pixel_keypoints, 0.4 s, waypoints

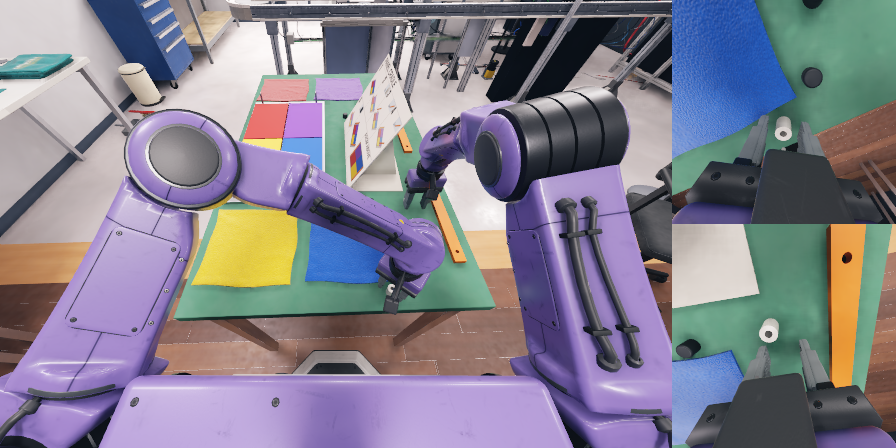R 248 -64 704, 0 58 81, 100 -2 2, 43. L 138 157 547, 0 58 81, 78 51 -36, 43. Base. Head 0 54. Camera 561, 0 -58 -81

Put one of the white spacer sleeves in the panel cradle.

R590426504567469503587469503 L567564503 B500500500
